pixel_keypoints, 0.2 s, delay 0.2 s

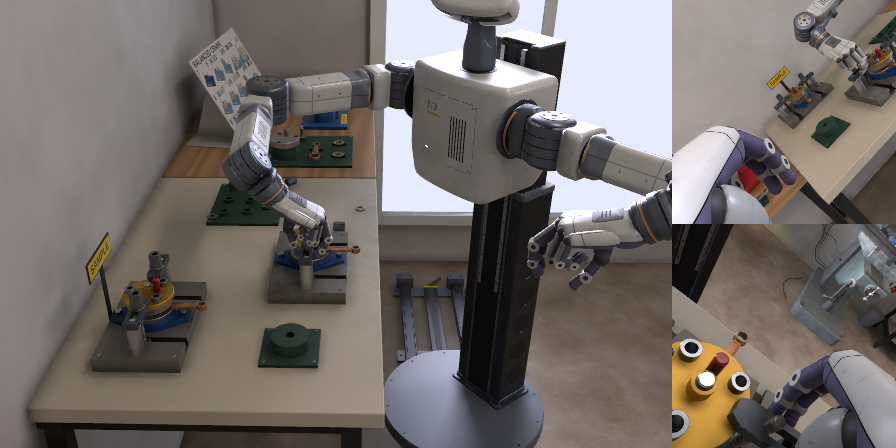R -57 51 1446, 3 88 48, 100 -2 -2, 21, tips 16 26 125, 24 62 125, 7 62 126, -10 43 56, -22 42 51. L 320 71 1029, -28 78 55, 90 42 -14, 38, tips 15 -20 124, 24 -73 125, 6 -73 125, -10 -40 66, -22 -39 59. Camera 842, -1 -88 -48

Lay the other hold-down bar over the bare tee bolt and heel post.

R468457500463537500480536500t500499500i500501500m500501500r500499500l500500500 L760473500738583500702560500t500501500m500500500r500499499l500500500
